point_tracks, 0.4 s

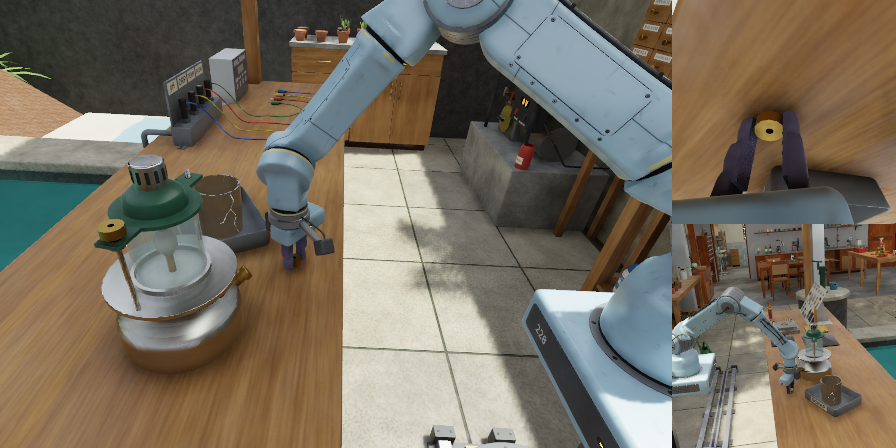R -84 68 697, -5 84 55, -57 43 -70, 25. Base. Camera 460, 5 -83 -55
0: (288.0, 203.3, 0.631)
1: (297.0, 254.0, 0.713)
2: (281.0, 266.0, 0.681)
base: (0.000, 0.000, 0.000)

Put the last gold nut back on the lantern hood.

0: (290.4, 169.7, 0.579)
1: (285.1, 224.7, 0.665)
2: (281.0, 237.6, 0.635)
